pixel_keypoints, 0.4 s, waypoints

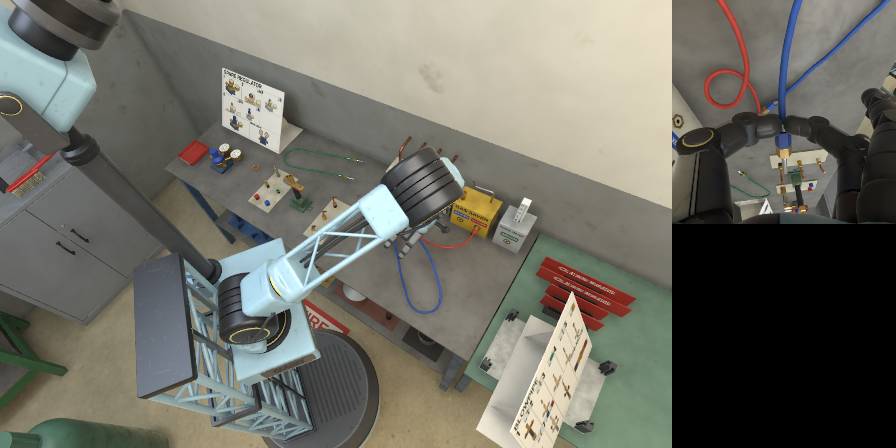R 272 30 1367, -11 47 87, -67 61 -42, 1, tips 0 -15 158, 30 95 176, 0 10 161, -30 101 174. Base. Camera 1344, -15 -53 -84

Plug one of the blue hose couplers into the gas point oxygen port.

R570497537564523529563527531t500520486i500500500m500467474r500507496 B500500500
